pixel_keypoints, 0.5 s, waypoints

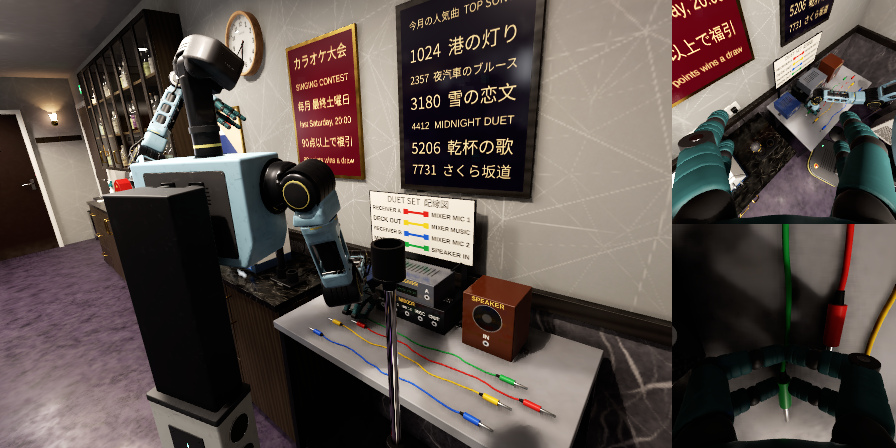R 87 331 1187, 8 96 27, -70 25 -67, 0, tips 19 -5 108, 19 6 108, -19 11 107, -19 -12 108. L -361 -366 1209, 81 57 18, 1 28 -96, 112, tips 19 66 131, 19 -66 131, -19 -66 131, -19 66 131. Base. Camera 651, -8 -96 -28

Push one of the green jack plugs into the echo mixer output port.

R525549376532587411528591417t500514486i500480478m500481481r500520480 L370315499 B500500500
